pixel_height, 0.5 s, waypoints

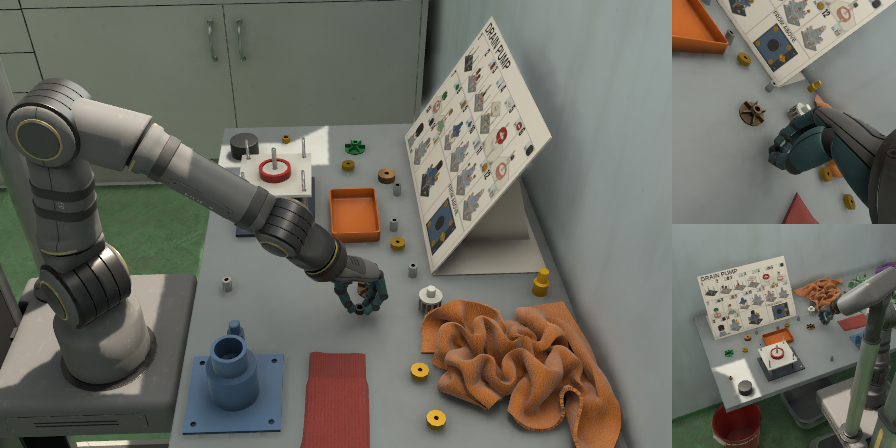R 26 778 754, 0 100 0, 97 0 26, 10, tips 13 28 104, 18 52 105, 3 49 105. Base. Camera 809, -1 63 77, 100 1 0

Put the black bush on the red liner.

R325237081500458501490t501506499i499495499m500500501 B500500500
